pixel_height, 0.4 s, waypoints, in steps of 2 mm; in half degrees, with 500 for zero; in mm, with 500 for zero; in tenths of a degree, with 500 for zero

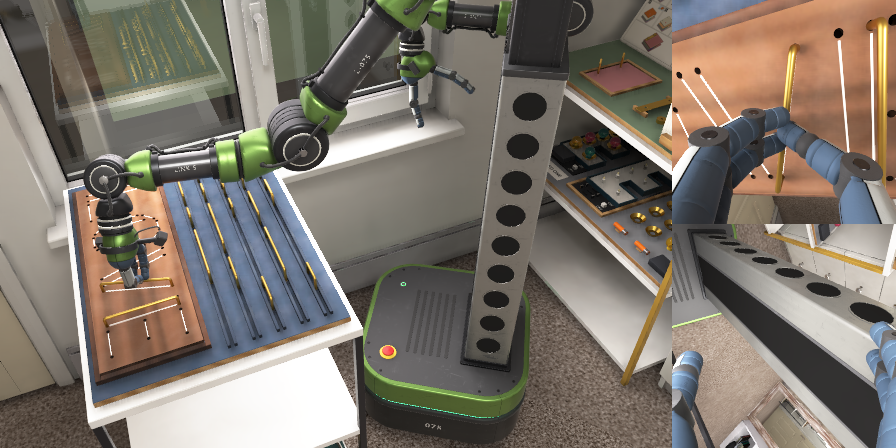R 223 844 1372, 56 71 -42, 79 -61 1, 126, tips 0 -75 146, 12 74 147, -12 74 147. L -440 904 879, -2 98 21, 6 21 -98, 0, tips 0 4 144, 12 -4 146, -12 -4 146. Base. Camera 1754, -3 67 75, 100 5 0

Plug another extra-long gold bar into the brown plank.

R442104455500500500500 L138275425500500499501t500510501i500492501m500492501 B500500500
